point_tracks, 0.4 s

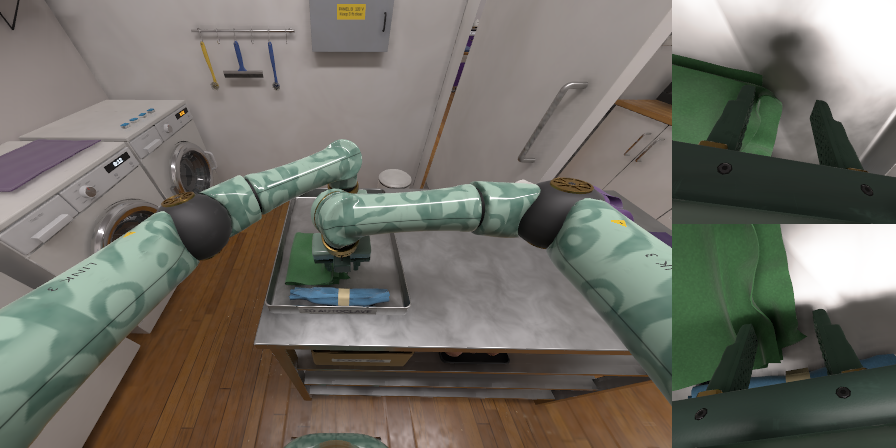R 16 97 527, 5 52 85, 100 -4 -3, 50. L 26 23 602, 7 73 67, 100 -5 -5, 51. Base. Head 0 45. Camera 476, 0 -71 -71
0: (340.2, 241.1, 0.425)
1: (326.7, 264.8, 0.528)
2: (356.6, 263.7, 0.526)
10: (342.7, 195.0, 0.521)
11: (357.9, 230.9, 0.601)
12: (331.7, 232.3, 0.604)
base: (0.000, 0.000, 0.000)
head: (0.000, 0.786)

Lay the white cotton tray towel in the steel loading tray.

0: (354.6, 238.4, 0.413)
1: (338.5, 263.2, 0.517)
2: (369.2, 261.8, 0.514)
10: (349.0, 191.3, 0.511)
11: (365.1, 228.0, 0.590)
12: (338.4, 229.9, 0.594)
head: (-0.001, 0.786)
